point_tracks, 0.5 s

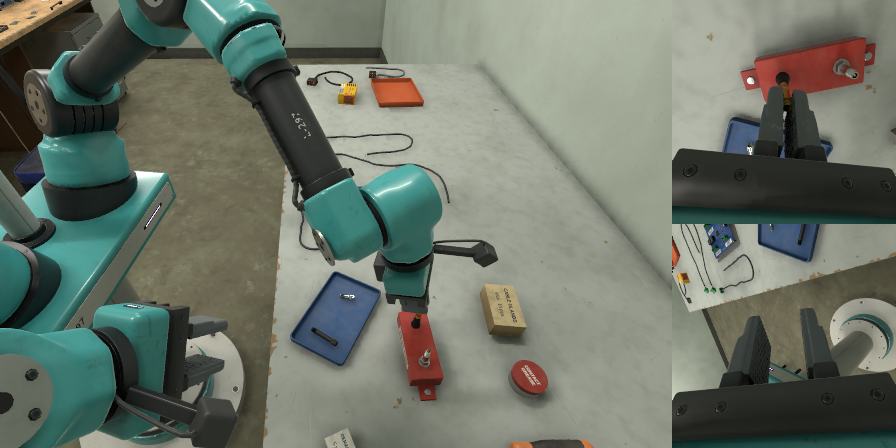R -136 124 377, 39 9 92, -6 100 -7, 30. L 122 119 565, 24 76 61, -31 65 -69, 6. Camera 565, 2 -72 -70
0: (84.4, 377.8, 0.267)
1: (205.2, 318.9, 0.379)
2: (200.8, 367.9, 0.375)
10: (405.1, 244.4, 0.492)
11: (412.9, 307.3, 0.556)
12: (415.6, 293.6, 0.574)

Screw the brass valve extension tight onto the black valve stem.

10: (415.9, 232.8, 0.509)
11: (411.3, 299.8, 0.567)
12: (421.3, 294.4, 0.574)
